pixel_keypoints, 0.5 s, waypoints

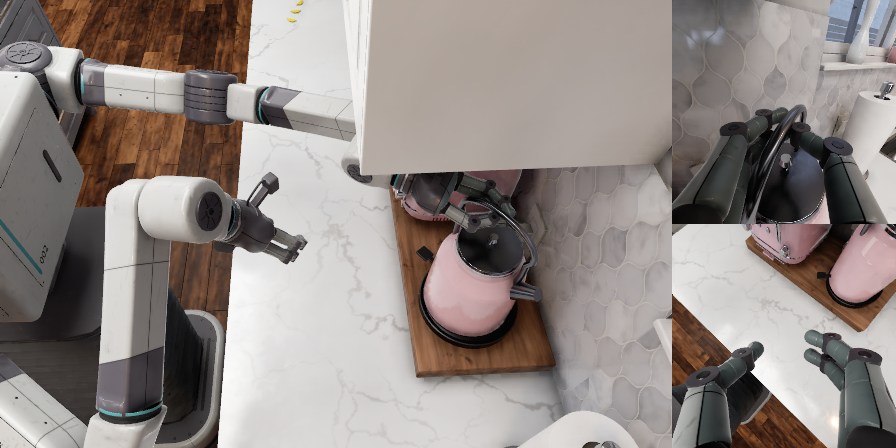R -90 15 795, 37 14 92, 73 57 -38, 44, tips 0 -31 145, 12 30 147, -12 30 147. L 263 -12 784, 89 42 -17, -44 74 -51, 0, tips 0 3 143, 12 -3 146, -12 1 144. Camera 969, 0 -57 -82

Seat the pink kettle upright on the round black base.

R403496501431497499456528502t500500500i500500500m500500500 L597443518661501513666488512t500480488i500518489m500513493
